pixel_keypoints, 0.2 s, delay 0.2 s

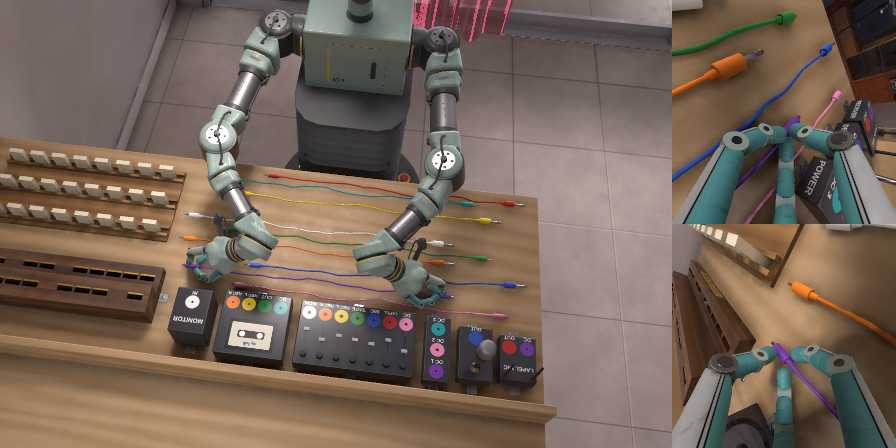R -355 102 1654, -74 25 63, 66 45 60, 20, tips 0 -18 146, 15 9 146, -15 9 146. L 252 175 1626, 72 42 56, 69 -29 -67, 5, tips 0 16 147, 7 -1 142, -8 -2 143. Base. Camera 1511, 1 -50 -87

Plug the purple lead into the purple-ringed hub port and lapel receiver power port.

R391544502358557506364562499t500503500i483490492m518490491 L566577500600602502596604499t500500500i491501495m510501495 B500500500
